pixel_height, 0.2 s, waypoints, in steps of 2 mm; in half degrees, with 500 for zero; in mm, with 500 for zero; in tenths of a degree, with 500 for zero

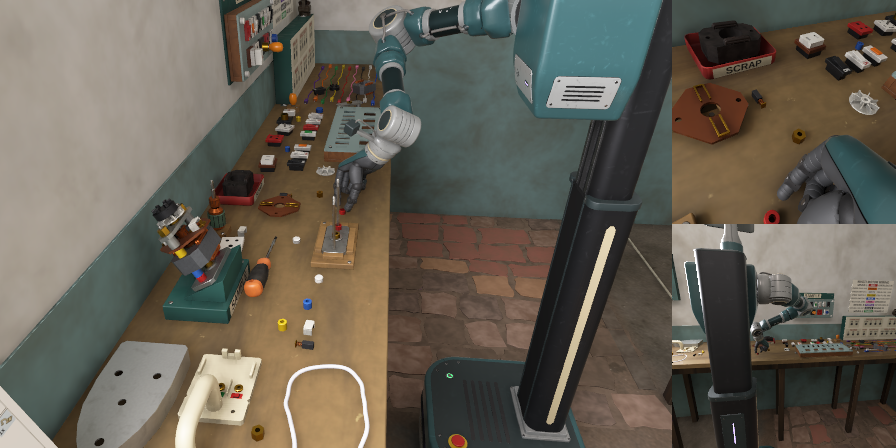R 17 552 1026, -25 91 -33, -51 17 84, 15, tips 15 26 124, 15 68 125, 7 43 74, -10 41 66, -21 39 59. Base. Camera 1375, 0 51 86, 100 0 0

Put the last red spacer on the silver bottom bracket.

R343202412511506505500t500500500i500499500m500500500r500499500l500500500
